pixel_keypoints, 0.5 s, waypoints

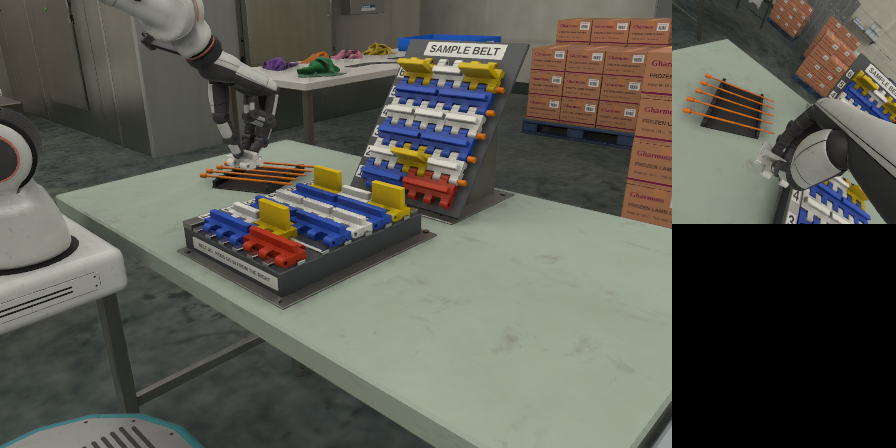R -178 -152 1123, 3 92 39, 69 -30 65, 6, tips 22 51 176, 34 77 178, 9 79 178, -14 61 79, -31 60 72. Base. Camera 402, -3 -93 -37

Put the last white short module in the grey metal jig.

R438287326440399334450396331t500517494i498491497m499492496r500500500l501500500 B500500500
